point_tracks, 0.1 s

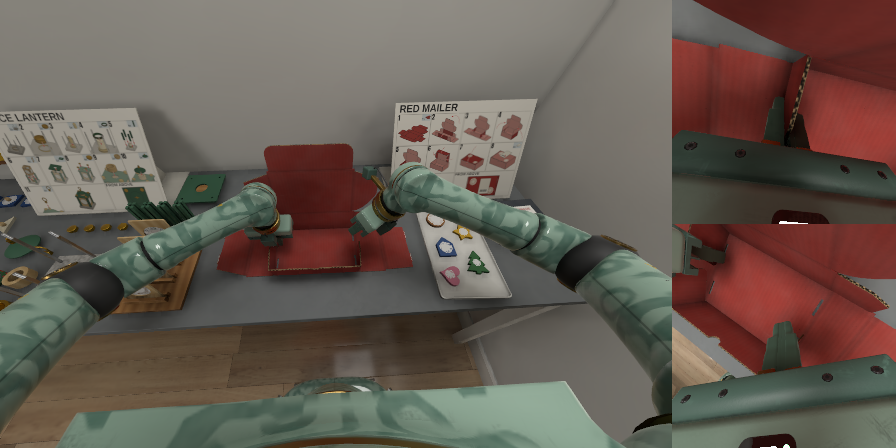R 47 14 573, -45 39 80, 67 -44 59, 0. L -169 50 655, -1 44 90, 100 -4 4, 3. Base. Head -3 53. Camera 571, 0 -60 -80
0: (382.7, 207.9, 0.477)
1: (351.0, 230.4, 0.568)
2: (355.8, 226.8, 0.579)
10: (266.5, 222.2, 0.547)
11: (281.1, 240.1, 0.655)
12: (273.3, 240.4, 0.655)
base: (0.000, 0.000, 0.000)
head: (-0.052, 0.930)

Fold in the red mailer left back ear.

0: (401.1, 203.6, 0.505)
1: (365.2, 226.7, 0.588)
2: (370.3, 225.4, 0.600)
10: (267.3, 223.5, 0.554)
11: (281.7, 241.3, 0.662)
12: (273.2, 241.7, 0.661)
